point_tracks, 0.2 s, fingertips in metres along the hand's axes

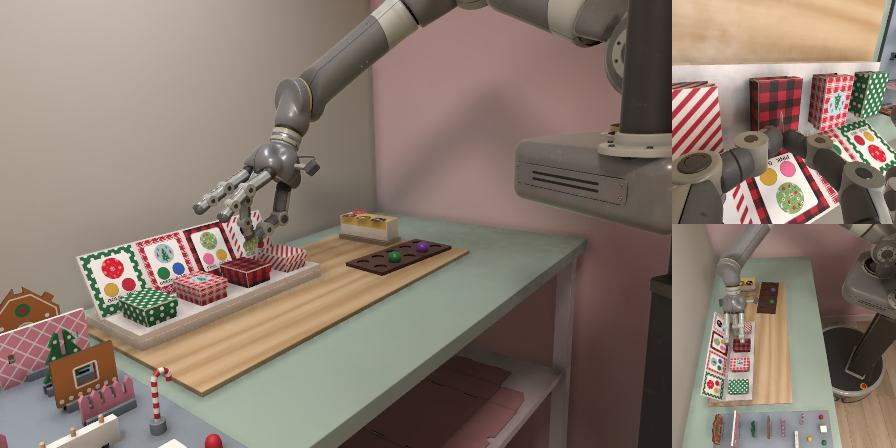R -156 12 1022, -30 93 -19, -58 -34 -74, 0, tips 0 -13 175, 30 100 174, 0 7 176, -30 110 169. Base. Camera 371, -5 -97 -24
0: (273.3, 171.7, 1.045)
1: (256.5, 231.3, 1.030)
2: (249.2, 227.8, 1.015)
3 thumb: (0.000, -0.013, 0.175)
4 index: (0.030, 0.100, 0.174)
5 middle: (0.000, 0.007, 0.176)
6 ring: (-0.030, 0.110, 0.169)
base: (0.000, 0.000, 0.000)

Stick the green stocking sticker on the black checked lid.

0: (262.5, 178.1, 1.023)
1: (244.2, 238.7, 1.006)
2: (236.7, 235.1, 0.992)
3 thumb: (0.000, -0.010, 0.174)
4 index: (0.030, 0.099, 0.174)
5 middle: (0.000, 0.004, 0.175)
